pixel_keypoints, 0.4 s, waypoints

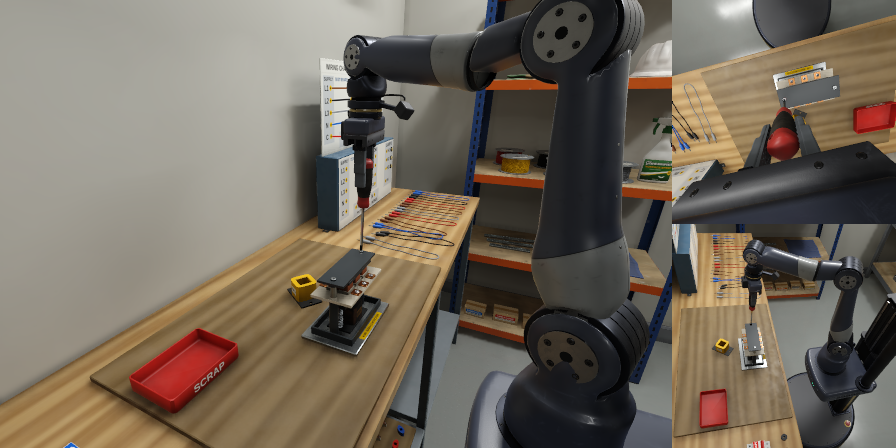R 57 -92 717, 0 93 36, -40 33 -85, 33. Base. Camera 489, -1 -93 -36

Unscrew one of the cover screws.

R528342505524431484529434525 B500500500
